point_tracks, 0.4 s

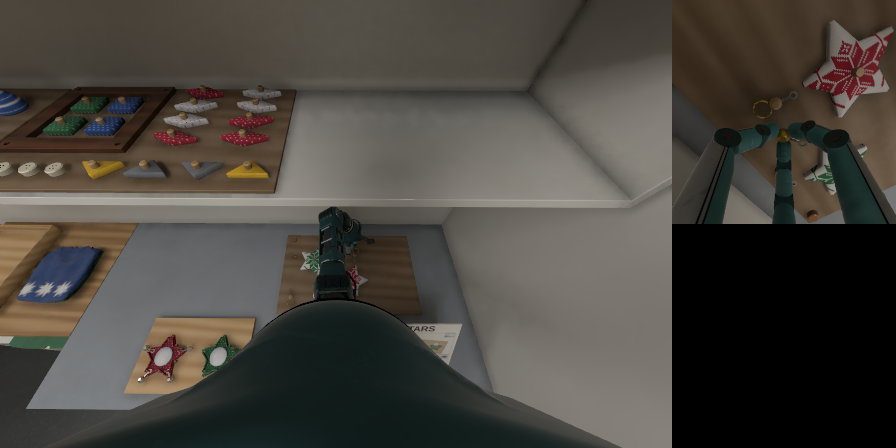R 50 101 924, 2 63 78, -89 37 -28, 13, tips 0 -16 152, 12 7 152, -13 7 152. Base. Camera 878, 0 -56 -83
0: (348.0, 229.8, 0.831)
1: (350.6, 245.9, 0.928)
2: (343.6, 249.1, 0.919)
3: (0.000, -0.016, 0.152)
4: (0.012, 0.007, 0.152)
5: (-0.013, 0.007, 0.152)
base: (0.000, 0.000, 0.000)

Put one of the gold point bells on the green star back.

0: (314.2, 230.9, 0.819)
1: (318.5, 248.0, 0.914)
2: (315.0, 251.1, 0.904)
3: (0.000, -0.011, 0.150)
4: (0.010, 0.004, 0.150)
5: (-0.009, 0.003, 0.150)
